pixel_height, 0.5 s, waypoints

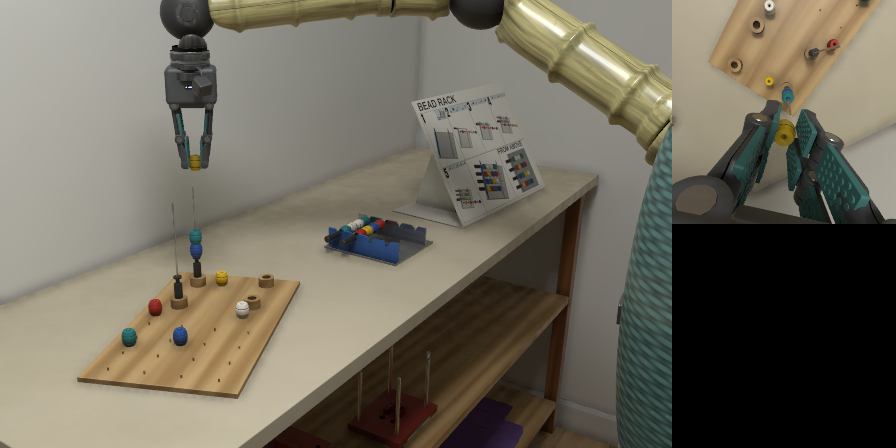R -235 297 1204, -1 100 0, -99 -1 -13, 18. Base. Camera 541, 0 33 94, 100 -1 0

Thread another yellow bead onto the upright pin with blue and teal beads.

R191177204500500500482 B500500500
